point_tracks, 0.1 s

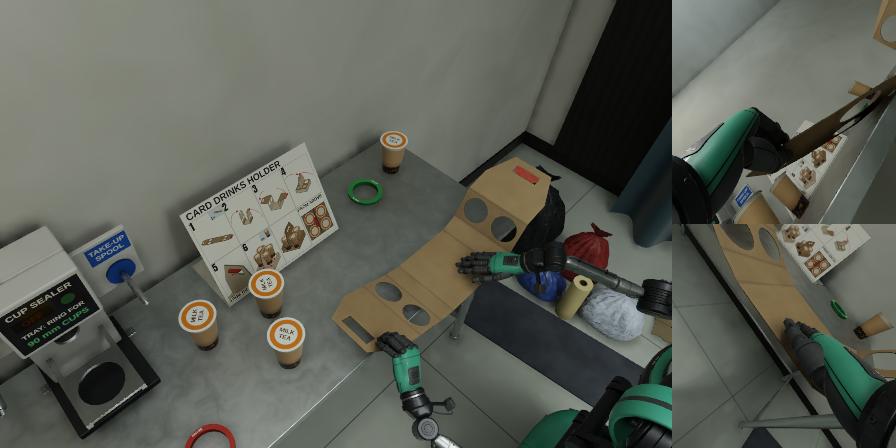R 458 178 1507, -11 59 80, -93 -34 13, 30, tips 55 104 74, 27 144 97, 4 154 101, -18 145 97, -40 123 85. L 130 287 1258, -54 -41 73, -22 91 35, 0, tips 15 -40 124, 21 -52 124, 2 -51 125, -12 -50 122, -27 -49 110. Base. Camera 1233, 1 -65 -76
0: (504.4, 261.2, 1.411)
1: (497.4, 285.7, 1.504)
2: (480.9, 279.7, 1.510)
3: (0.055, 0.104, 0.074)
4: (0.027, 0.144, 0.097)
5: (0.004, 0.154, 0.101)
6: (-0.018, 0.145, 0.097)
7: (-0.040, 0.123, 0.085)
10: (419.4, 368.8, 1.170)
11: (386.3, 342.0, 1.261)
12: (388.4, 335.3, 1.254)
13: (0.015, -0.040, 0.124)
14: (0.021, -0.052, 0.124)
15: (0.002, -0.051, 0.125)
16: (-0.012, -0.050, 0.122)
17: (-0.027, -0.049, 0.110)
base: (0.000, 0.000, 0.000)

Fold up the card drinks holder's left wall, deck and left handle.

0: (502.2, 262.2, 1.419)
1: (495.1, 286.4, 1.511)
2: (483.4, 282.5, 1.516)
5: (0.005, 0.139, 0.115)
6: (-0.018, 0.145, 0.098)
7: (-0.040, 0.123, 0.086)
10: (428.2, 354.3, 1.150)
11: (392.0, 330.4, 1.240)
12: (394.7, 323.2, 1.235)
13: (0.019, -0.073, 0.106)
14: (0.020, -0.037, 0.117)
15: (0.005, -0.041, 0.120)
16: (-0.012, -0.046, 0.119)
